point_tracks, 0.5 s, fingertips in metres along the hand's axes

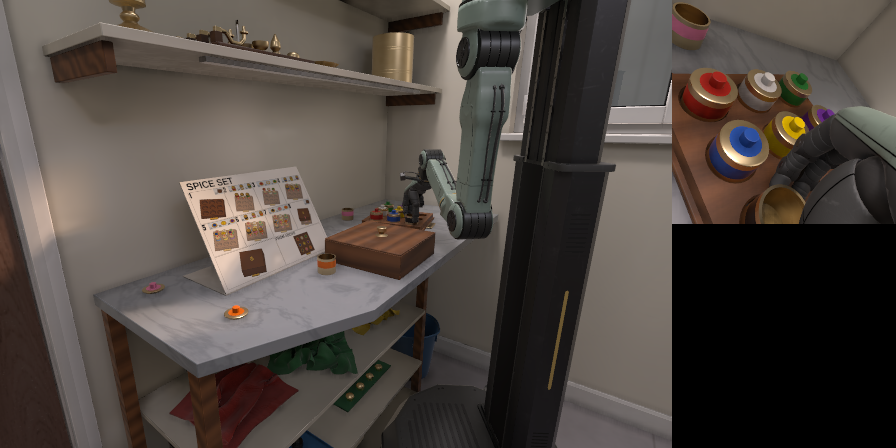R 297 -30 1406, 1 96 26, -10 -26 96, 44, tips 19 23 149, 31 86 150, 8 87 150, -14 52 68. Base. Camera 402, 0 -96 -27
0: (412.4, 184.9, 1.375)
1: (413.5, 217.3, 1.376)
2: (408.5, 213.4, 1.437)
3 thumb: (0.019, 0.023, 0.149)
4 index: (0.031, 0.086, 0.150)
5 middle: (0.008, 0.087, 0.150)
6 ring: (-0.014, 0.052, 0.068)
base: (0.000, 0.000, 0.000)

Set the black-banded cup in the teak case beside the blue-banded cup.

0: (412.4, 185.6, 1.376)
1: (413.5, 218.1, 1.376)
2: (408.3, 214.0, 1.439)
3 thumb: (0.020, 0.023, 0.149)
5 middle: (0.008, 0.088, 0.150)
